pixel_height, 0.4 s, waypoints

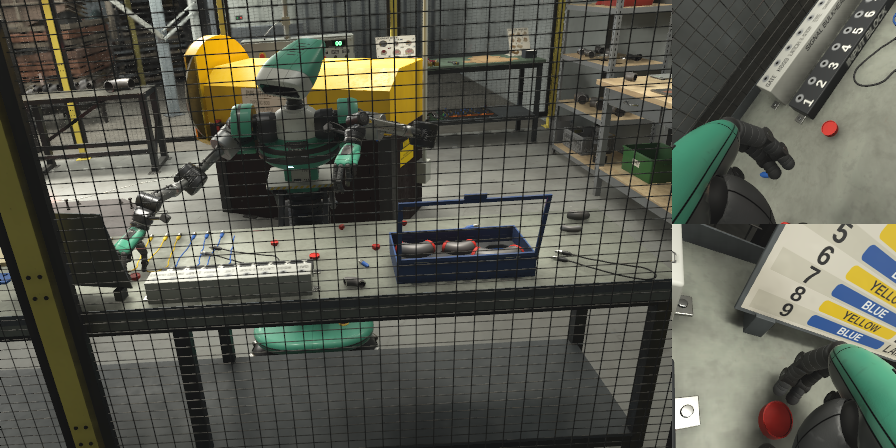R -669 784 1523, 0 100 0, -61 0 -80, 43, tips 15 18 124, 24 76 125, 6 76 126, -10 40 66, -22 39 60. L -9 611 1728, 0 100 0, 41 0 91, 48, tips 15 -15 124, 24 -78 126, 6 -78 125, -10 -41 66, -22 -39 60. Base. Camera 809, -2 40 92, 100 6 0

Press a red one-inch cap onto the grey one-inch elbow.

R135274014500500500499t500500500m500499500r500500500l500500499 L343185198500500500501t500500500i500500500r500500500l500500500
